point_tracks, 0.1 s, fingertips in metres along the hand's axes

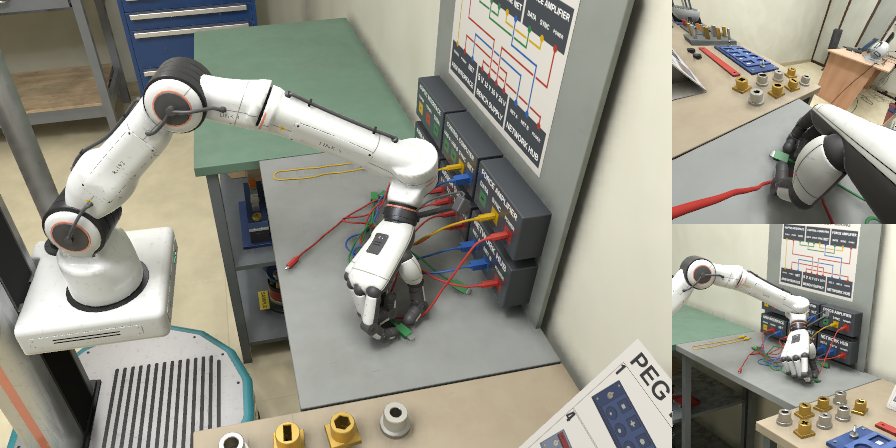R 116 190 1008, 28 90 33, -77 41 -48, 8, tips 25 46 154, 25 87 156, 9 62 105, -14 57 94, -30 56 84. Base. Camera 775, -3 -78 -62
0: (383.6, 271.5, 0.969)
1: (406.5, 327.2, 1.014)
2: (395.1, 335.1, 1.001)
3 thumb: (0.025, 0.046, 0.154)
4 index: (0.025, 0.087, 0.156)
5 middle: (0.009, 0.062, 0.105)
6 ring: (-0.014, 0.057, 0.094)
7 little: (-0.030, 0.056, 0.084)
base: (0.000, 0.000, 0.000)

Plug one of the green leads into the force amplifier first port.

0: (383.5, 273.3, 0.971)
1: (405.2, 329.5, 1.015)
2: (395.7, 336.2, 1.004)
3 thumb: (0.024, 0.051, 0.154)
4 index: (0.025, 0.082, 0.156)
6 ring: (-0.014, 0.057, 0.093)
7 little: (-0.031, 0.056, 0.084)
